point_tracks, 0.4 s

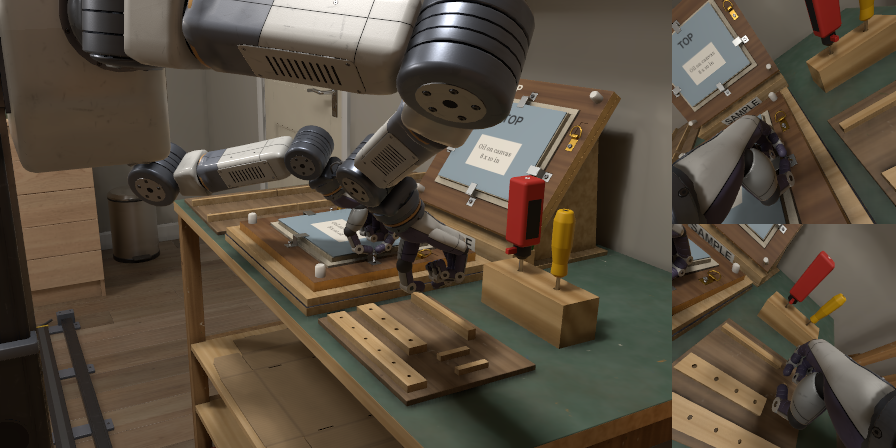R 133 99 1006, 0 95 30, 89 -14 43, 5, tips 18 32 106, 18 62 107, 7 44 74, -10 40 66, -21 39 59. L 69 56 1252, 7 97 22, -89 16 -42, 0, tips 17 -35 106, 19 -54 108, 6 -43 71, -9 -40 64, -21 -39 58. Base. Camera 493, 0 -95 -30
0: (431.2, 212.0, 0.970)
1: (420.6, 294.0, 1.001)
2: (435.3, 290.8, 1.012)
3: (0.018, 0.032, 0.106)
4: (0.018, 0.062, 0.107)
5: (0.007, 0.044, 0.074)
6: (-0.010, 0.040, 0.066)
7: (-0.021, 0.039, 0.059)
10: (369.9, 188.2, 1.226)
11: (369.0, 255.6, 1.248)
12: (378.8, 253.7, 1.256)
13: (0.017, -0.035, 0.106)
14: (0.019, -0.054, 0.108)
15: (0.006, -0.043, 0.071)
16: (-0.009, -0.040, 0.064)
17: (-0.021, -0.039, 0.058)
base: (0.000, 0.000, 0.000)

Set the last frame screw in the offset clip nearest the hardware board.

0: (431.5, 212.2, 0.970)
1: (420.8, 294.2, 1.001)
2: (435.5, 291.0, 1.011)
4: (0.019, 0.061, 0.108)
5: (0.007, 0.044, 0.075)
6: (-0.010, 0.041, 0.065)
7: (-0.022, 0.039, 0.059)
10: (370.3, 189.8, 1.228)
11: (369.5, 257.0, 1.250)
12: (379.3, 255.1, 1.258)
13: (0.017, -0.036, 0.106)
14: (0.019, -0.052, 0.107)
15: (0.006, -0.043, 0.072)
16: (-0.010, -0.040, 0.063)
